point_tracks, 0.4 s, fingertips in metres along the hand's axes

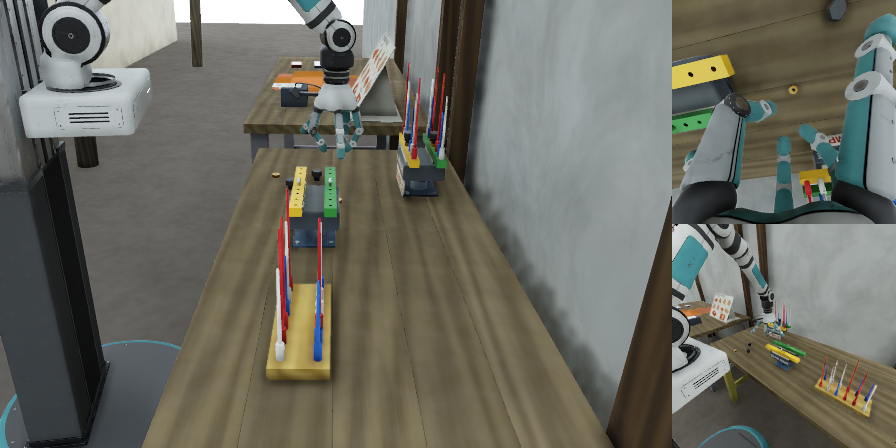R -2 -188 1378, -2 91 42, 91 -16 39, 41, tips 0 -28 147, 110 -36 132, 17 23 147, -17 23 147, -113 -37 129. Base. Camera 561, 2 -91 -42
0: (335.2, 93.9, 1.327)
1: (322.4, 145.5, 1.366)
2: (345.5, 142.8, 1.390)
3 thumb: (0.000, -0.028, 0.147)
4 index: (0.110, -0.036, 0.132)
5 middle: (0.017, 0.023, 0.147)
6 ring: (-0.017, 0.023, 0.147)
7 little: (-0.113, -0.037, 0.129)
base: (0.000, 0.000, 0.000)

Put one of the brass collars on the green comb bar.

0: (338.0, 127.4, 1.384)
1: (326.6, 176.6, 1.420)
2: (347.8, 172.7, 1.448)
4 index: (0.113, -0.037, 0.129)
5 middle: (0.017, 0.024, 0.146)
7 little: (-0.112, -0.036, 0.130)
